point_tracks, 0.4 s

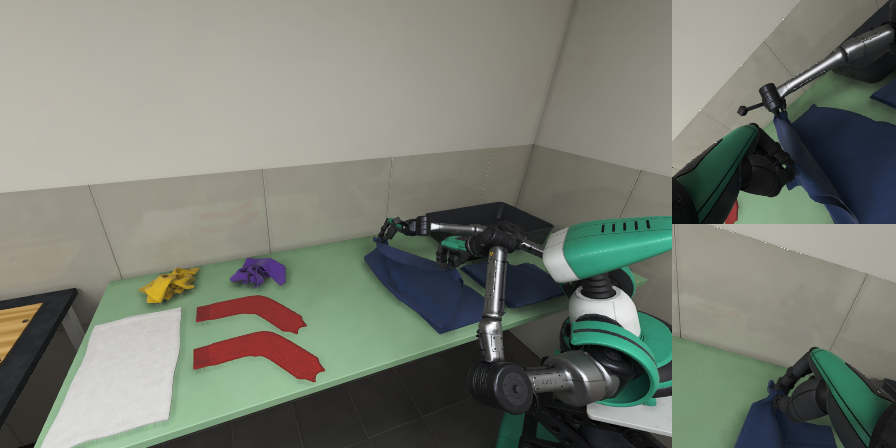R 189 57 1303, -48 66 58, -18 -72 67, 0, tips 15 35 125, 22 50 125, 8 50 126, -13 47 122, -28 49 109. L 356 126 979, -14 78 61, 33 62 -72, 0, tips 15 -39 124, 22 -52 126, 3 -48 126, -12 -47 122, -27 -49 109. Base. Camera 774, 1 -89 -45
0: (397.7, 217.5, 1.233)
1: (381.2, 238.6, 1.296)
2: (379.8, 235.0, 1.309)
3: (0.015, 0.035, 0.125)
4: (0.022, 0.050, 0.125)
5: (0.008, 0.050, 0.126)
6: (-0.013, 0.047, 0.122)
7: (-0.028, 0.049, 0.109)
10: (464.0, 234.2, 0.906)
11: (450.9, 265.7, 0.972)
12: (447.1, 261.2, 0.987)
13: (0.015, -0.039, 0.124)
14: (0.022, -0.052, 0.126)
15: (0.003, -0.048, 0.126)
16: (-0.012, -0.047, 0.122)
17: (-0.027, -0.049, 0.109)
base: (0.000, 0.000, 0.000)

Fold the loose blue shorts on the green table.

0: (401.8, 220.2, 1.261)
1: (385.2, 242.1, 1.313)
2: (383.7, 238.8, 1.328)
3: (0.020, 0.073, 0.106)
4: (0.018, 0.027, 0.114)
5: (0.005, 0.038, 0.119)
6: (-0.013, 0.048, 0.122)
10: (473.4, 242.2, 0.948)
11: (460.4, 273.6, 1.006)
12: (456.6, 269.4, 1.021)
13: (0.020, -0.074, 0.105)
14: (0.019, -0.029, 0.115)
15: (0.005, -0.037, 0.119)
